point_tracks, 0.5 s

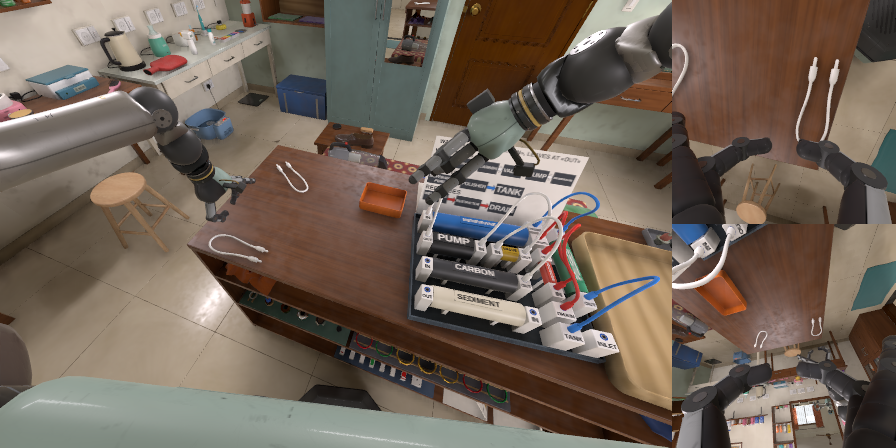R 189 -117 479, -55 30 78, -51 62 -60, 24, tips 0 -22 129, 23 103 129, 0 20 130, -23 103 129. L -299 -43 704, 7 50 86, -30 84 -46, 24, tips 0 22 129, 23 -103 129, 0 -20 130, -23 -102 129. Base. Head 6 50. Camera 1476, 0 -63 -77
0: (499.1, 124.3, 0.385)
1: (435.9, 157.0, 0.492)
2: (429.7, 167.8, 0.466)
3: (0.000, -0.022, 0.129)
4: (0.023, 0.103, 0.129)
5: (0.000, 0.020, 0.130)
6: (-0.023, 0.103, 0.129)
10: (208.1, 180.7, 0.601)
11: (225.7, 214.4, 0.694)
12: (233.4, 201.8, 0.715)
13: (0.000, 0.022, 0.129)
14: (0.023, -0.103, 0.129)
15: (0.000, -0.020, 0.130)
16: (-0.023, -0.102, 0.129)
base: (0.000, 0.000, 0.000)
head: (0.098, 0.881)

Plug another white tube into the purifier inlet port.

0: (499.7, 124.4, 0.385)
1: (436.1, 157.2, 0.491)
2: (430.0, 168.0, 0.465)
3: (0.000, -0.021, 0.129)
4: (0.023, 0.102, 0.129)
5: (0.000, 0.021, 0.130)
10: (213.8, 184.5, 0.617)
11: (228.7, 218.6, 0.706)
12: (236.5, 206.7, 0.729)
14: (0.023, -0.102, 0.128)
16: (-0.023, -0.103, 0.129)
